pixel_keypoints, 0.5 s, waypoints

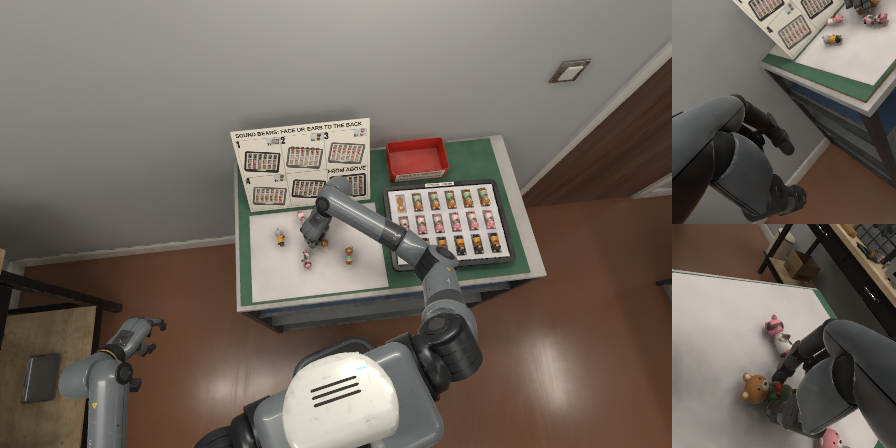R -61 50 1240, 0 36 93, -72 65 -24, 5, tips 16 32 123, 25 63 125, 6 44 72, -13 40 64. L -480 299 991, 2 36 93, -20 92 -35, 19, tips 17 -22 124, 26 -71 125, 6 -43 75, -13 -41 67. Base. Camera 2093, -1 -36 -93

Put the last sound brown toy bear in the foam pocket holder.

R495480453497499456493504458t501508497i499490497m500500495r500501495 L296660500316680498323653501t500500500i500500500m500500500r500500499 B500500500
